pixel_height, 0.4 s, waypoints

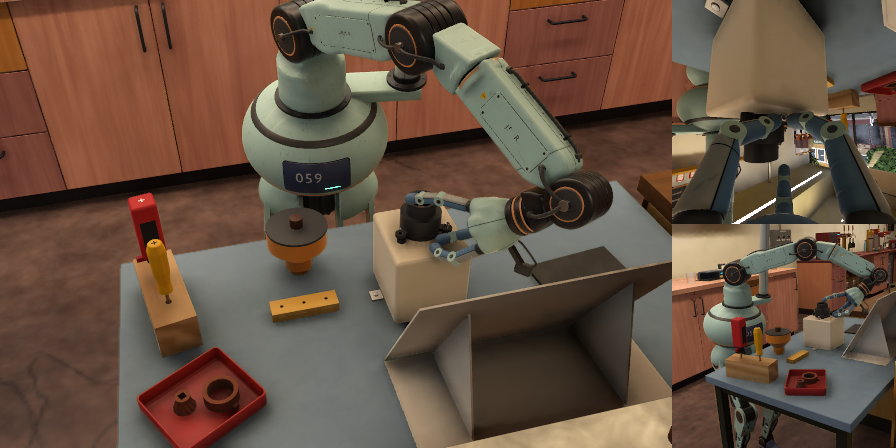R 146 727 896, -69 60 41, -70 -40 -59, 55, tips 0 -12 147, 11 6 147, -71 41 147. Base. Camera 886, -2 61 79, 100 3 0

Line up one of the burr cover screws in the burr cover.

R438240157500500500499t500500500i499500500m500500500 B500500500
